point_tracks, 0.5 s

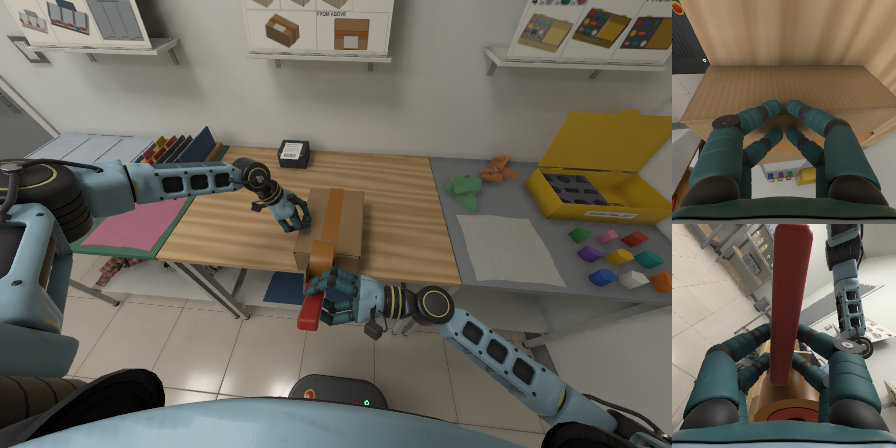R -43 136 443, -99 -8 9, 5 -95 -31, 15, tips 20 -16 130, 19 15 130, -19 12 130, -19 -20 131. L -101 -5 676, 41 48 77, 5 -86 51, 5, tips 19 10 132, 19 -11 131, -19 -9 130, -19 11 131. Base. Head 6 52. Camera 640, 0 -62 -78
0: (374.8, 299.2, 0.432)
1: (312.9, 299.7, 0.448)
2: (313.3, 284.4, 0.437)
3: (0.020, -0.016, 0.130)
4: (0.019, 0.015, 0.130)
5: (-0.019, 0.012, 0.130)
6: (-0.019, -0.020, 0.131)
10: (277.0, 198.8, 0.583)
11: (301.9, 218.0, 0.682)
12: (300.8, 225.0, 0.670)
13: (0.019, 0.010, 0.132)
14: (0.019, -0.011, 0.131)
15: (-0.019, -0.009, 0.130)
16: (-0.019, 0.011, 0.131)
base: (0.000, 0.000, 0.000)
head: (0.098, 0.901)

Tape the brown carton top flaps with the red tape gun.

0: (374.1, 298.6, 0.438)
1: (313.2, 296.1, 0.453)
2: (313.4, 287.4, 0.446)
3: (0.019, 0.008, 0.117)
4: (0.018, -0.020, 0.108)
5: (-0.020, -0.020, 0.109)
6: (-0.020, 0.021, 0.107)
10: (278.1, 200.8, 0.587)
11: (302.3, 219.9, 0.686)
12: (301.2, 226.8, 0.674)
15: (-0.019, -0.032, 0.136)
16: (-0.019, 0.010, 0.131)
